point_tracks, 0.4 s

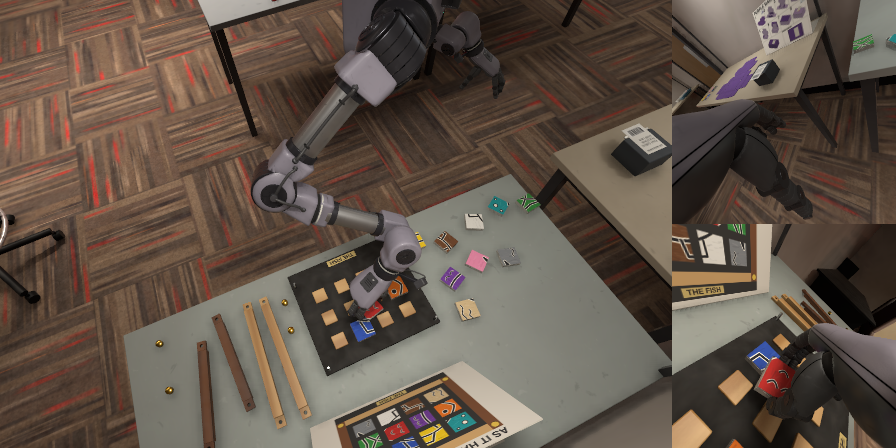R 88 217 977, 5 50 87, -79 55 -27, 47, tips 15 16 124, 23 78 125, 5 78 125, -12 43 55, -28 39 51. L 495 -463 1279, 5 49 87, -93 -30 22, 96, tips 15 12 123, 26 -105 124, 5 -106 125, -16 -106 122, -40 -102 103. Base. Camera 1031, -5 -49 -87
0: (369.8, 289.7, 0.873)
1: (378.2, 297.5, 0.986)
2: (358.7, 313.0, 0.968)
3: (0.015, 0.016, 0.124)
4: (0.023, 0.078, 0.125)
5: (0.005, 0.078, 0.125)
6: (-0.012, 0.043, 0.055)
7: (-0.028, 0.039, 0.051)
10: (489.3, 58.2, 1.175)
11: (461.6, 85.2, 1.292)
12: (495.7, 92.5, 1.267)
13: (0.015, 0.012, 0.123)
14: (0.026, -0.105, 0.124)
15: (0.005, -0.106, 0.125)
16: (-0.016, -0.106, 0.122)
17: (-0.040, -0.102, 0.103)
base: (0.000, 0.000, 0.000)

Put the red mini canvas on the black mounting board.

0: (350.0, 287.6, 0.893)
1: (359.2, 298.8, 1.002)
2: (341.6, 306.9, 0.993)
3: (0.016, 0.033, 0.121)
4: (0.022, 0.069, 0.124)
5: (0.005, 0.069, 0.123)
6: (-0.012, 0.042, 0.056)
7: (-0.027, 0.039, 0.051)
10: (489.3, 58.4, 1.175)
11: (461.6, 85.4, 1.292)
12: (495.7, 92.6, 1.267)
